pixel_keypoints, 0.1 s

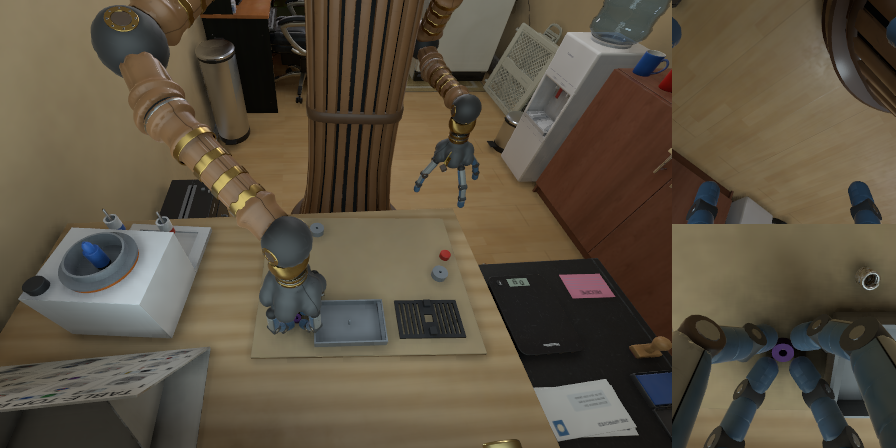R -89 211 716, -4 65 76, 74 53 -41, 23, tips 0 -21 179, 21 0 179, 0 21 179, -21 0 178. L 395 -150 1121, 7 64 76, -97 21 -9, 195, tips 0 110 179, 110 0 179, 0 -110 179, -110 0 179. Base. Camera 1492, 4 -65 -76

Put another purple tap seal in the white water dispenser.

R457598503455629500466644505t500505500i495500500m500495500r504500500 L616395500 B500500500
